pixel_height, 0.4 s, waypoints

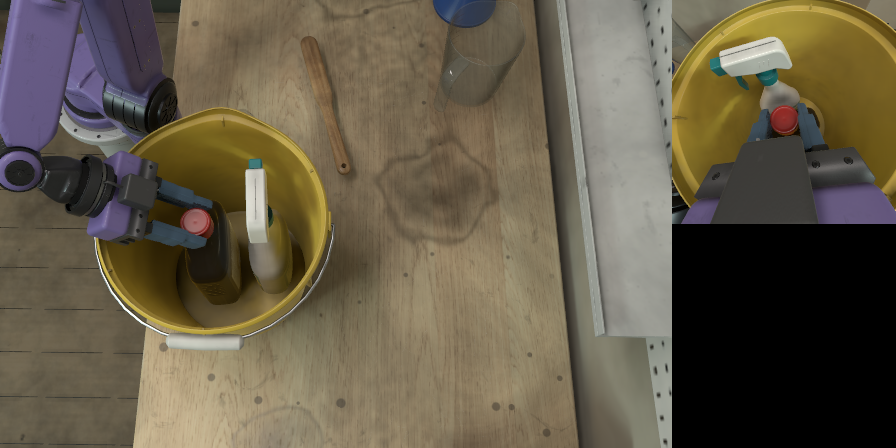R -171 774 266, 74 67 -7, -9 0 -100, 38. Camera 1001, 1 95 32, 100 -1 0

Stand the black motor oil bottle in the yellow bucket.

R194221228500500500532
